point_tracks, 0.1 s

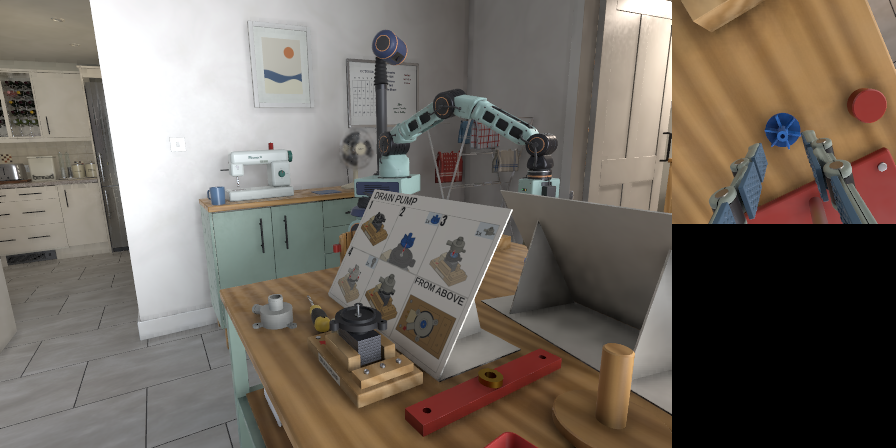R 609 43 1139, 4 98 21, 97 -9 21, 40. Base. Camera 374, -4 -98 -20
0: (536.7, 198.4, 1.114)
1: (525.4, 238.1, 1.132)
2: (542.3, 236.3, 1.145)
base: (0.000, 0.000, 0.000)

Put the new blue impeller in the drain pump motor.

0: (536.4, 198.2, 1.115)
1: (525.3, 238.0, 1.133)
2: (542.2, 236.1, 1.146)
